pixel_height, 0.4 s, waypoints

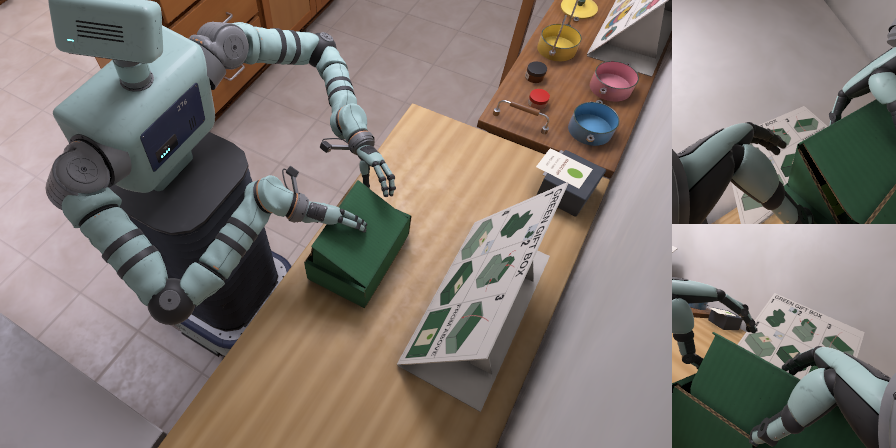R -19 1017 669, 49 85 21, 81 -35 -47, 77, tips 12 -4 104, 18 83 106, 5 87 104. L 54 1003 743, 13 65 -75, -52 68 51, 75, tips 7 6 101, 18 -81 105, 4 -81 105. Base. Camera 1130, -4 84 55, 100 4 0

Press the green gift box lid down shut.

R342220109515500527501t500499500i500499500m500499500 L381179144500500500497t505496503i500499500m500500500 B500500500
